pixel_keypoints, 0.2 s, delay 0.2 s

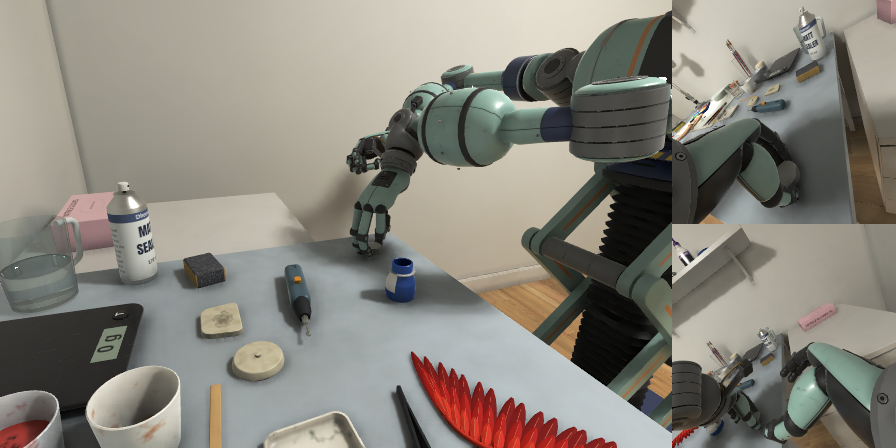R 90 -126 822, 2 71 -71, -100 1 -1, 66, tips 15 6 125, 24 87 125, 6 87 126, -10 40 66. L 64 36 693, 0 94 34, 56 -28 78, 35, tips 15 -20 125, 24 -70 126, 7 -71 125, -10 -40 66. Camera 283, 1 -94 -34

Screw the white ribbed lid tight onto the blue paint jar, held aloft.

R536367500t500501500i500500500m500500500r500500500 L537432500538524490530533511t501492499i500506500m500505500r499500500
